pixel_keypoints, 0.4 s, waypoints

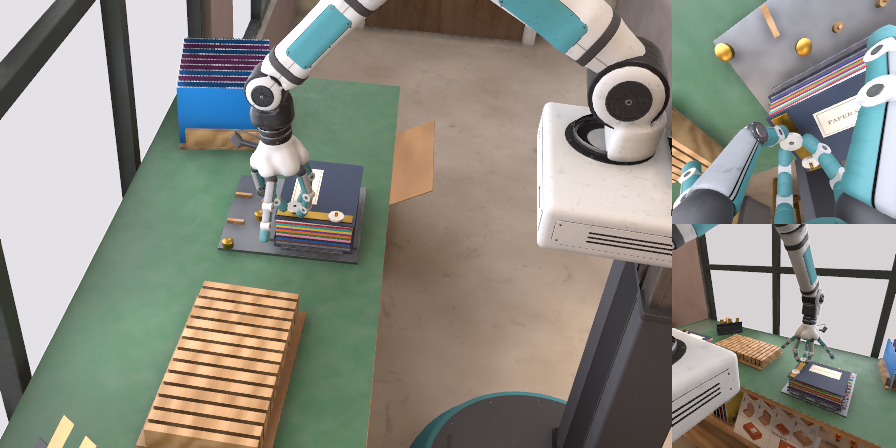R -93 -35 1638, 9 80 59, 100 -9 -3, 28, tips 0 -5 145, 112 -36 129, 18 26 149, -17 25 149, -112 -36 130. Base. Camera 1076, 6 -79 -61

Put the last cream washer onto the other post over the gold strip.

R442394503441475503459474503t500505497i500500501m497494498r503495498l501501501 B500500500
